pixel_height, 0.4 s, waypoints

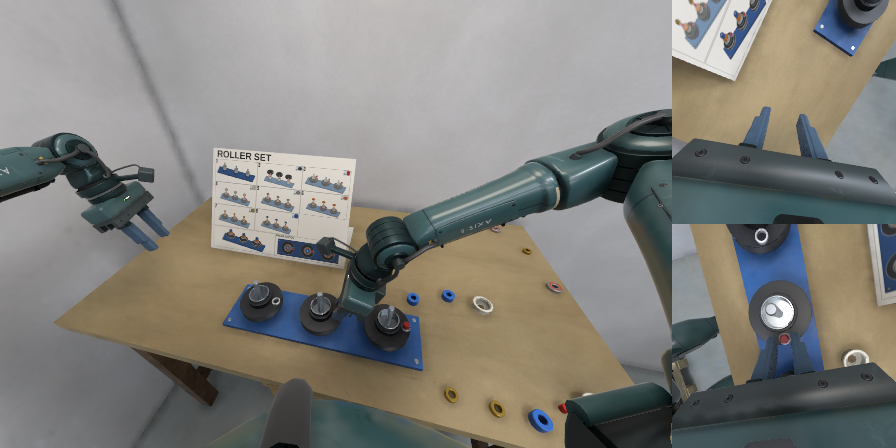R 9 419 256, -34 94 7, 21 1 98, 20. L -416 345 388, 28 96 2, 7 0 -100, 38. Base. Camera 492, 0 61 79, 100 0 0

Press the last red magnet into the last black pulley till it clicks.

R354293126500489500505 L155238146500499500500 B500500500
